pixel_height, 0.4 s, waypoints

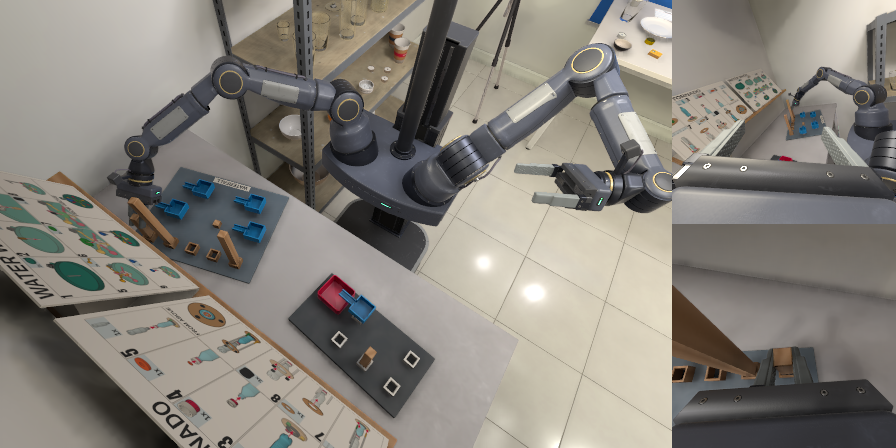R -551 914 540, -19 73 -65, -96 0 27, 20. L 410 546 435, -99 7 13, 14 39 91, 110. Base. Camera 1021, 3 86 51, 100 -4 0

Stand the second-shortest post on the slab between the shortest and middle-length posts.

R146206144500499499480 L530181474500500500500 B501500500
